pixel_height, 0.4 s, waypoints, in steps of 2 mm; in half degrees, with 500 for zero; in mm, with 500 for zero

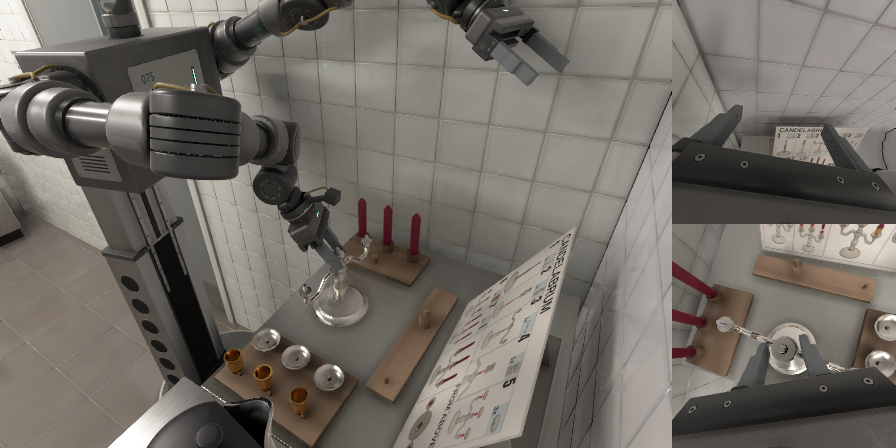R -23 493 632, 51 86 -6, -11 0 -99, 42. L 316 136 626, 58 53 -62, -72 -2 -70, 110. Camera 1507, -3 54 84, 100 5 0

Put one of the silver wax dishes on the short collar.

R328240528500498500507
